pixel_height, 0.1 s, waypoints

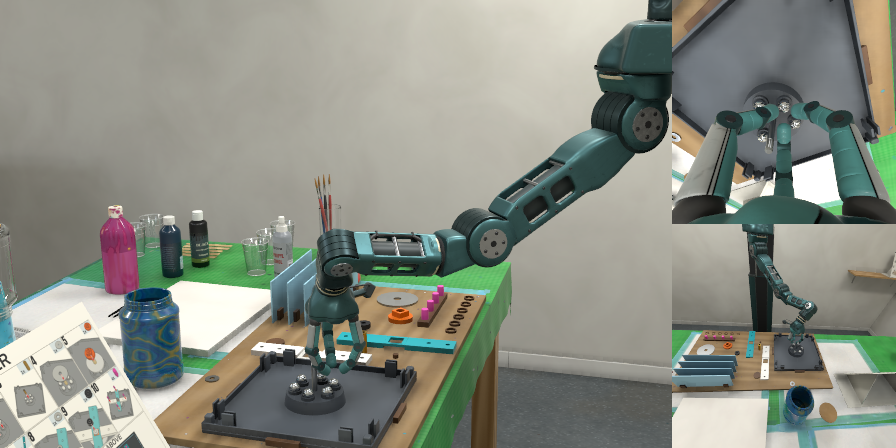R -22 661 1524, 0 100 0, 20 0 -98, 19, tips 0 -16 153, 16 9 152, -15 9 153. Base. Camera 753, -1 25 97, 100 3 0

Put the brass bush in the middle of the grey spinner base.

R333339137500500500509t500494500i503502500m496502500 B500500500
